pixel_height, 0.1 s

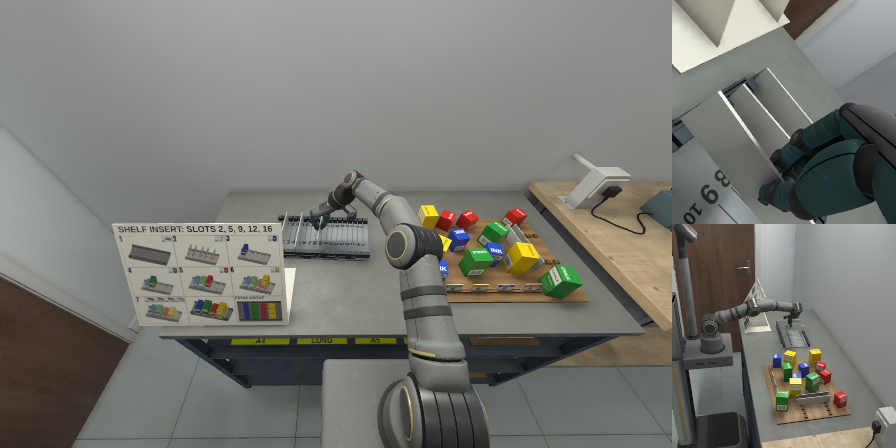R -57 604 570, -7 100 2, -100 -7 -1, 0, tips 12 34 105, 19 45 105, 5 44 106. Base. Head 0 46. Camera 682, 0 72 70, 100 0 0

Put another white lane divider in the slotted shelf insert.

R319227073507498505500t503517493i498492496m500492496 B500500500
